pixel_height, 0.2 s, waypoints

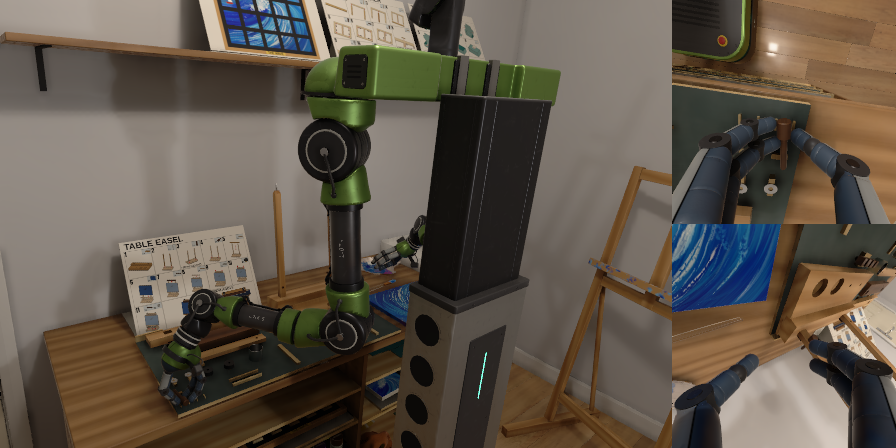R 200 633 1569, -78 62 0, -41 -51 -76, 54, tips 0 -36 146, 12 35 147, -12 35 147. L -328 744 927, -1 100 0, -76 0 -65, 12, tips 0 16 145, 12 -17 147, -12 -10 147. Base. Camera 773, 2 29 96, 100 -6 0

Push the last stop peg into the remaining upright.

R378264140500500500501t500500500i500500500m500500500 L182397026500500500488t500493498i500505499m500502499 B500500500
